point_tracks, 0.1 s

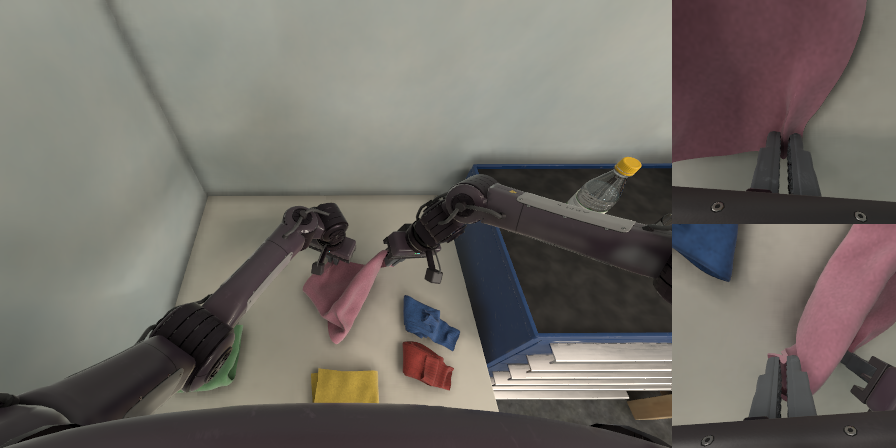R 135 89 762, -32 45 83, -93 0 -36, 5. L -6 96 858, 4 48 88, -91 -34 23, 6. Base. Head 0 54. Camera 1572, 0 -58 -82
0: (417.2, 239.5, 0.662)
1: (395.0, 259.5, 0.766)
2: (386.1, 260.0, 0.757)
10: (330.5, 239.0, 0.753)
11: (328.5, 256.5, 0.861)
12: (337.2, 260.0, 0.855)
base: (0.000, 0.000, 0.000)
head: (0.000, 0.950)

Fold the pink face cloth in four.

0: (417.3, 239.4, 0.662)
1: (395.3, 259.5, 0.767)
2: (385.9, 260.0, 0.757)
10: (330.4, 240.3, 0.756)
11: (328.3, 257.6, 0.864)
12: (337.4, 261.3, 0.858)
